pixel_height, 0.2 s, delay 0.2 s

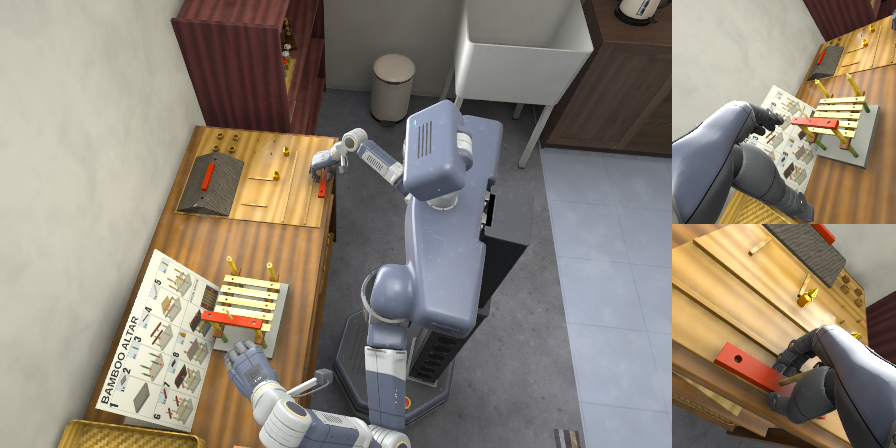R -52 1351 1044, 0 100 0, -99 0 11, 21, tips 15 26 125, 24 62 126, 6 63 126, -10 40 66, -21 39 59. L -164 979 250, -14 97 20, 56 24 -79, 96, tips 15 12 123, 21 -106 124, 4 -106 125, -13 -107 122, -28 -104 102. Base. Camera 1374, 0 85 53, 100 0 0

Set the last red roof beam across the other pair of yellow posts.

R322177028500500500482t503528490i498485495m499489494r500500495l501501495 L258367395 B500500500
